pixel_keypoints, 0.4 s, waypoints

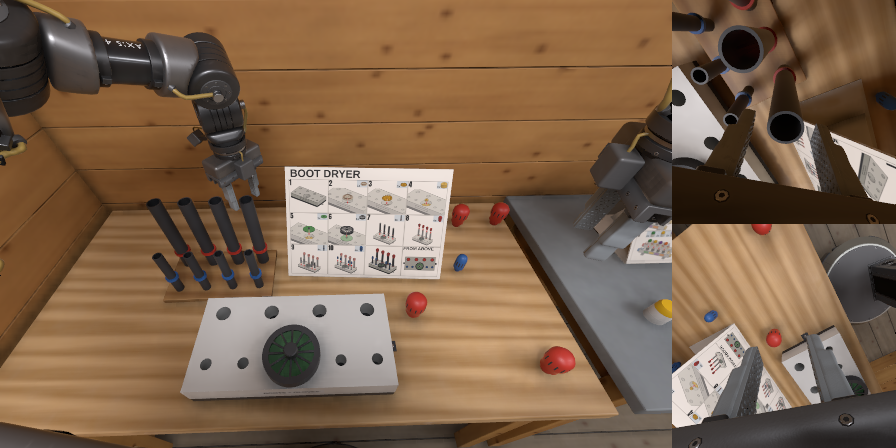R 317 14 360, 0 68 73, -28 70 -66, 40. L -210 -61 669, 0 69 73, 61 -58 55, 50. Base. Camera 696, 0 -69 -73

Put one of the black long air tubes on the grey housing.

R835390502747490501760542502 L401414549424464541401488544
